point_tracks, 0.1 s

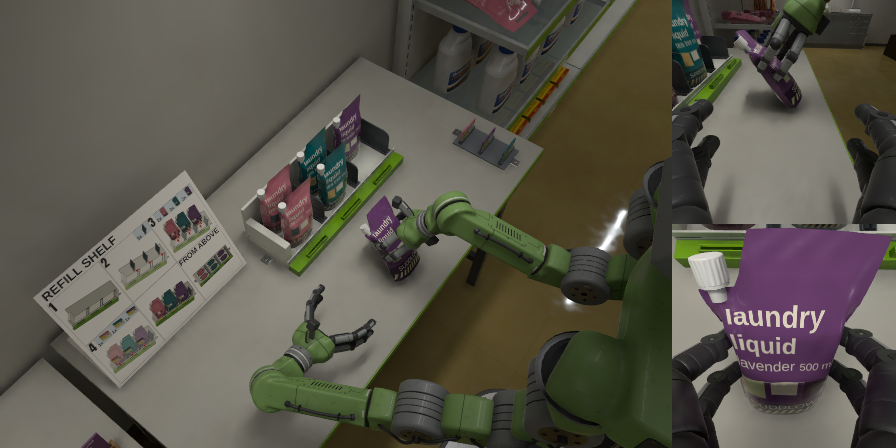R 136 34 1540, -44 22 87, 57 -68 46, 76, tips 18 -47 147, 18 46 147, -18 46 147, -18 -46 147. L 18 196 1412, 59 -53 61, 80 50 -34, 124, tips 18 70 146, 18 -70 146, -18 -70 146, -18 70 147. Base. Camera 2195, 0 -56 -83
0: (418.1, 226.2, 1.436)
1: (380.1, 250.7, 1.518)
2: (401.0, 223.4, 1.563)
3: (0.018, -0.047, 0.147)
4: (0.018, 0.046, 0.147)
5: (-0.018, 0.046, 0.147)
6: (-0.018, -0.046, 0.147)
10: (310.0, 345.1, 1.339)
11: (369.2, 328.2, 1.388)
12: (317.7, 293.2, 1.437)
13: (0.018, 0.070, 0.146)
14: (0.018, -0.070, 0.146)
15: (-0.018, -0.070, 0.146)
16: (-0.018, 0.070, 0.147)
base: (0.000, 0.000, 0.000)

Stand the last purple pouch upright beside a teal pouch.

0: (419.4, 226.6, 1.433)
1: (376.4, 240.9, 1.512)
2: (394.4, 218.1, 1.549)
3: (0.018, -0.044, 0.146)
4: (0.018, 0.041, 0.147)
5: (-0.018, 0.042, 0.147)
6: (-0.018, -0.041, 0.147)
10: (310.0, 345.2, 1.339)
11: (369.2, 328.3, 1.388)
12: (317.7, 293.3, 1.437)
14: (0.018, -0.071, 0.146)
16: (-0.018, 0.070, 0.146)
